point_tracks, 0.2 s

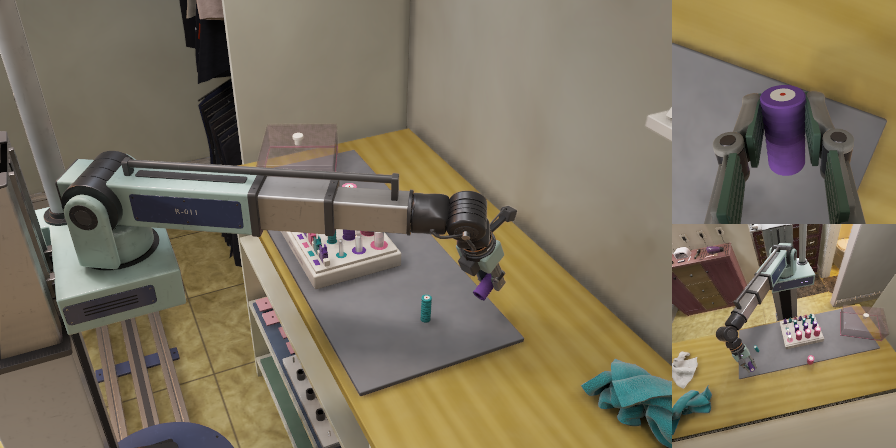R 316 111 1405, 36 55 76, 69 40 -61, 27. Base. Camera 1854, -3 -82 -57
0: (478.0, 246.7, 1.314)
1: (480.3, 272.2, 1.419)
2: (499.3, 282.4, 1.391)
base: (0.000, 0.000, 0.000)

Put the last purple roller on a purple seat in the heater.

0: (442.9, 245.2, 1.323)
1: (449.7, 256.9, 1.437)
2: (466.7, 262.9, 1.419)
